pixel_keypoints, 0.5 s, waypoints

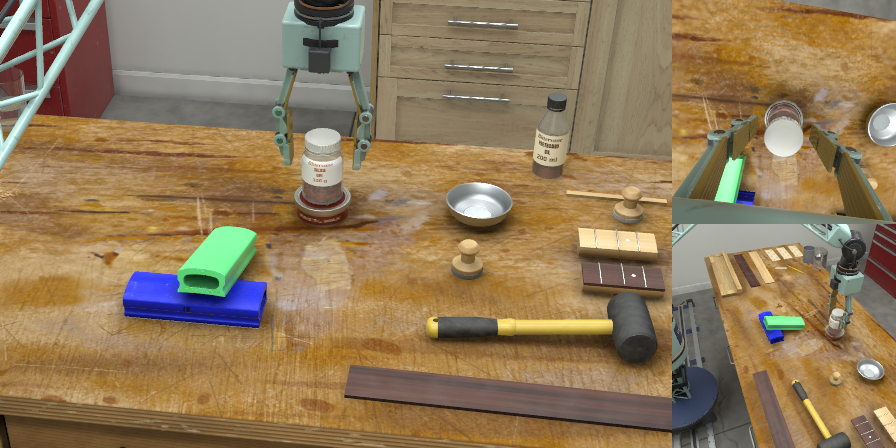R -21 -117 1792, -1 83 56, 99 7 -8, 99. Camera 1019, 1 -83 -56

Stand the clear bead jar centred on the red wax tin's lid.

R487219473446319474525327473
